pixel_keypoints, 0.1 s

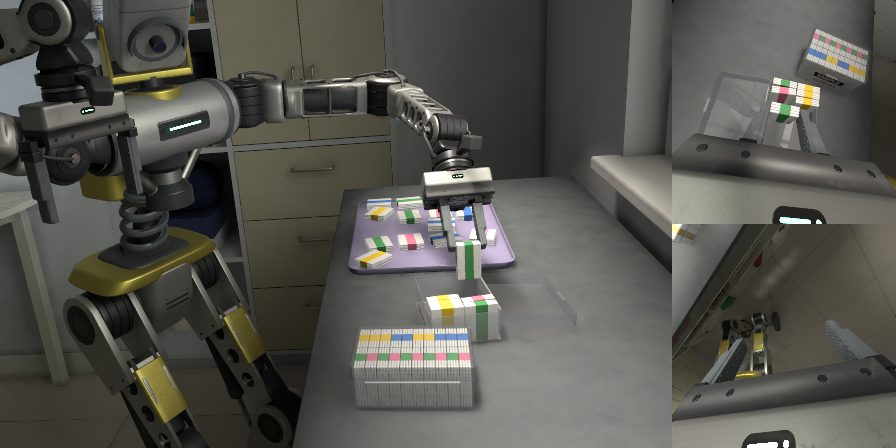R -293 -32 805, 8 94 33, -57 31 -76, 110. L 207 28 1056, 8 90 -44, -100 9 -1, 38. Base. Camera 518, -8 -94 -33

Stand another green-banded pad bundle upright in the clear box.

R238311500 L619444486615545486649541486 B500500500
